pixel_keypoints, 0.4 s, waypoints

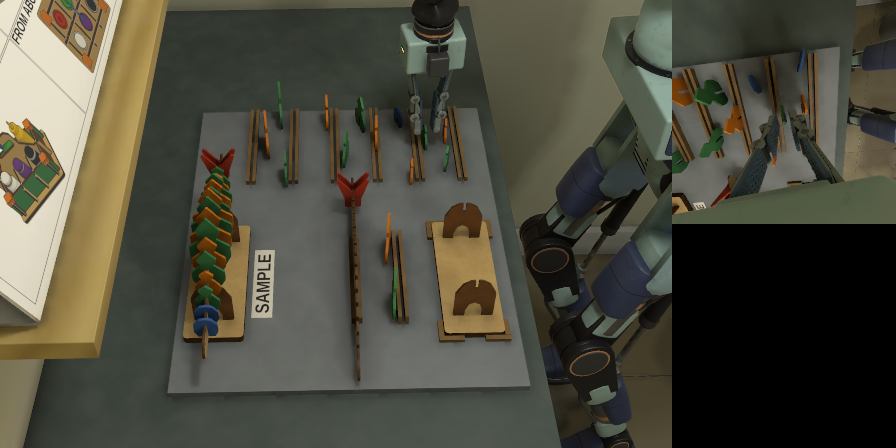R 155 -178 1599, 1 70 72, 99 -12 11, 20. Base. Camera 1097, -1 -69 -72

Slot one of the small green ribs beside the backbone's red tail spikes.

R593260501583346501594344500
